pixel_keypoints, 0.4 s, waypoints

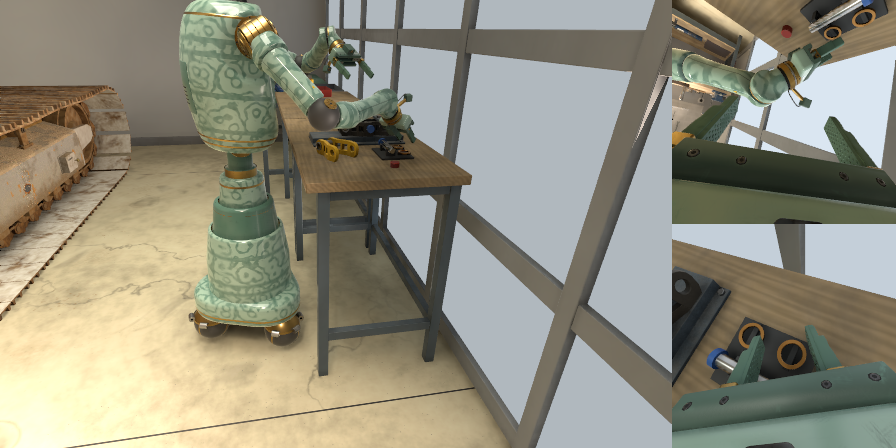R 261 -323 1492, 49 41 77, 72 32 -62, 53. L 83 -538 1437, 54 78 -31, 74 -26 63, 110. Base. Camera 1281, 2 -90 -44

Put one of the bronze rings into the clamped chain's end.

R554358508 L504244500 B500500500
